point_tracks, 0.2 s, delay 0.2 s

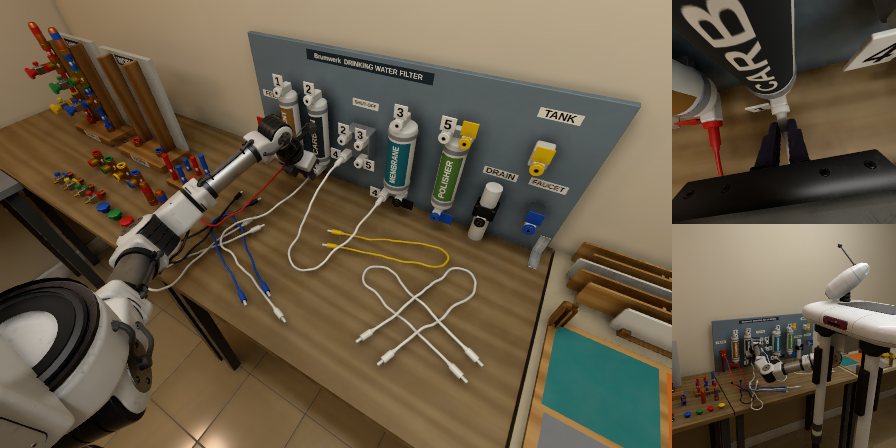R -79 -147 983, 29 31 90, 85 36 -39, 12. Base. Camera 684, -4 -69 -72
0: (292.0, 153.6, 0.875)
1: (304.1, 172.3, 0.990)
2: (312.8, 175.4, 0.977)
base: (0.000, 0.000, 0.000)

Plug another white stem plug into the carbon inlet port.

0: (291.8, 153.8, 0.874)
1: (302.4, 171.9, 0.991)
2: (314.3, 176.2, 0.974)
